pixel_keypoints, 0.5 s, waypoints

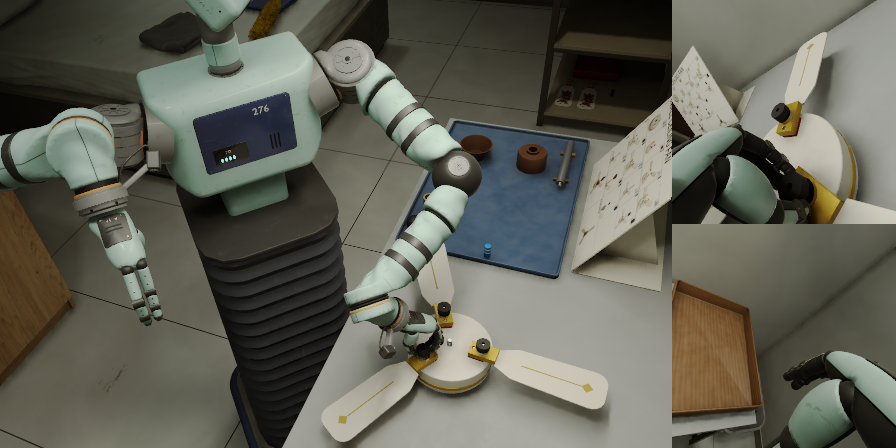R -249 85 836, 10 73 67, 38 60 -71, 81, tips 13 -10 103, 18 89 104, 3 90 105. L 169 245 1246, 9 73 67, -94 29 -19, 22, tips 13 -23 104, 18 -58 105, 3 -55 104. Base. Camera 1938, -10 -73 -67

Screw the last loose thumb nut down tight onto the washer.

R281496500305559500318636500 L585627499571691500598681499t500507500i500495500m500491500 B500500500
